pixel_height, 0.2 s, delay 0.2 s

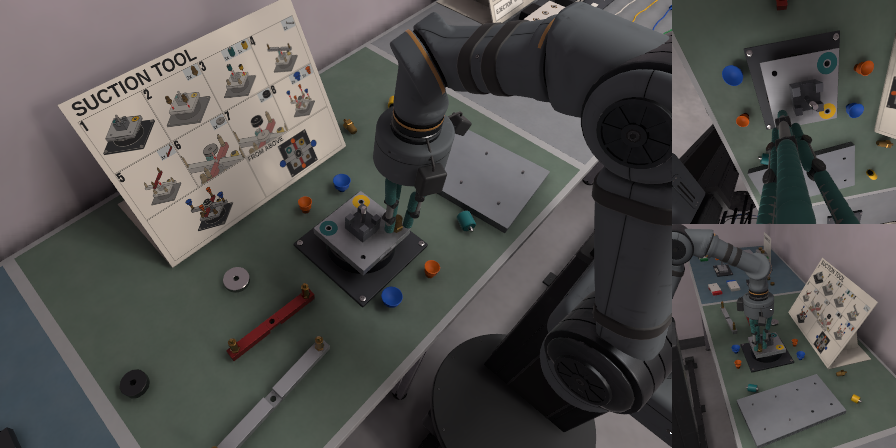R 102 590 428, 0 100 0, -98 0 22, 22. Camera 675, 0 82 58, 100 0 0

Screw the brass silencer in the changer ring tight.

R396218085500500500488
